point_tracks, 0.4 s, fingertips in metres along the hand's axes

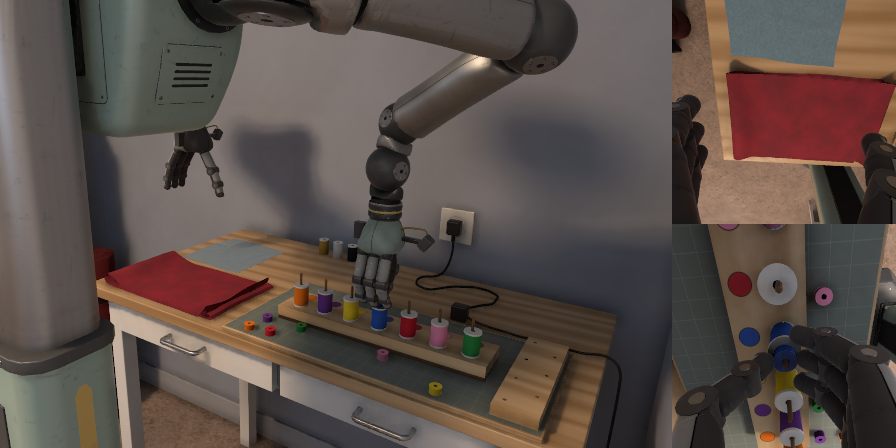R 80 130 990, -4 97 24, -51 19 -84, 17, tips 0 -17 145, 23 13 146, 0 18 147, -23 14 146. L -335 -91 1298, -3 96 28, 85 18 -50, 126, tips 0 76 145, 23 -74 147, 0 -74 147, -23 -74 147. Base. Camera 501, 3 -96 -28
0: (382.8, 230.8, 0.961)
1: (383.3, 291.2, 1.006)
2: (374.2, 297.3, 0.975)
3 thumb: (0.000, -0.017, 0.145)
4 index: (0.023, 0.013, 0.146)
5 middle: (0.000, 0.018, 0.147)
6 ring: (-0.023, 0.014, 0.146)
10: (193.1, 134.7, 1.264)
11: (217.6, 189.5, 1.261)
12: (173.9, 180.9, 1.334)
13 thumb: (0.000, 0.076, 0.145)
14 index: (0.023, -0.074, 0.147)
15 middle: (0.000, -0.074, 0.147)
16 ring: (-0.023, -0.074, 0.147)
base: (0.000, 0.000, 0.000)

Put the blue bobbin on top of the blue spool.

0: (383.5, 225.0, 0.958)
1: (384.3, 285.6, 1.004)
2: (374.5, 292.1, 0.970)
3 thumb: (0.000, -0.019, 0.145)
4 index: (0.023, 0.016, 0.146)
6 ring: (-0.023, 0.016, 0.146)
10: (193.2, 134.7, 1.264)
11: (217.7, 189.5, 1.261)
12: (173.9, 180.9, 1.334)
